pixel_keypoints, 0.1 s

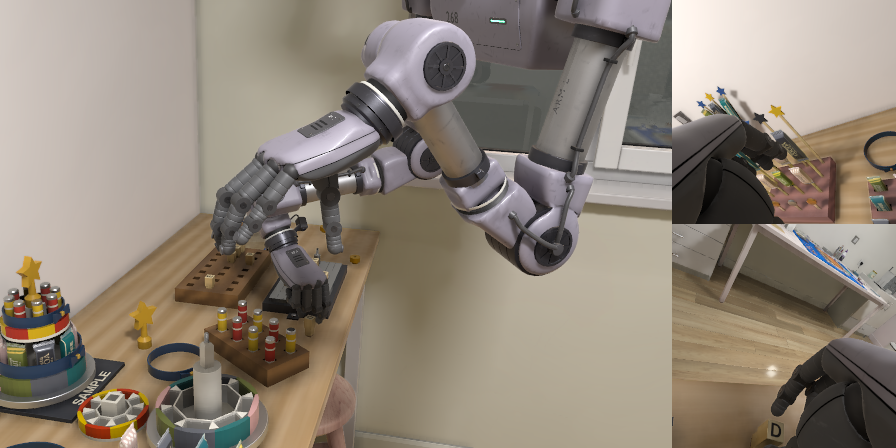R -51 175 1233, -1 95 31, 70 23 -68, 13, tips 15 27 124, 22 66 125, 5 44 74, -11 40 66, -27 38 59. L -55 14 635, -21 94 27, 91 9 39, 96, tips 15 12 123, 26 -105 124, 5 -106 125, -16 -106 122, -40 -102 103. Base. Camera 620, 5 -94 -33

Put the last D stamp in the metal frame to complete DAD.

R472548500466631502479640499t499500500i499499500m500500499r500500500l500500500 L467342500
